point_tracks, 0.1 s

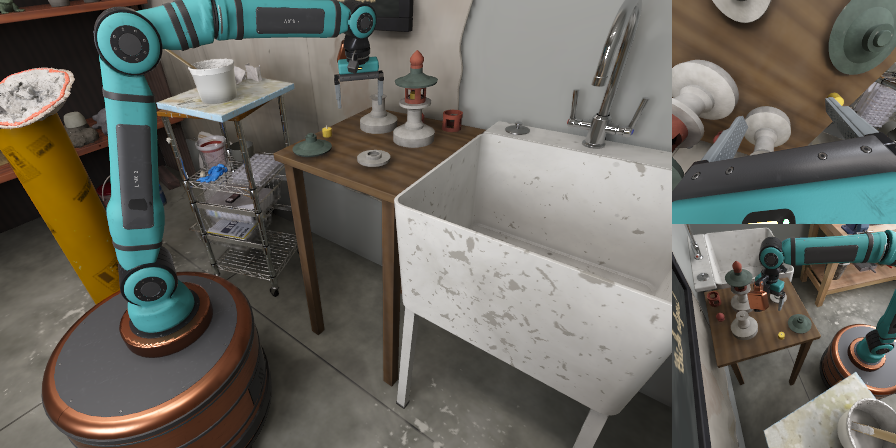R 71 -366 1152, 8 75 65, -100 8 2, 110. Camera 1326, -7 -82 -57
0: (357.1, 59.5, 1.074)
1: (380.3, 98.9, 1.151)
2: (337.1, 102.8, 1.154)

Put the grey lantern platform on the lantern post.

0: (355.8, 75.4, 1.040)
1: (379.9, 116.0, 1.112)
2: (335.2, 119.7, 1.114)
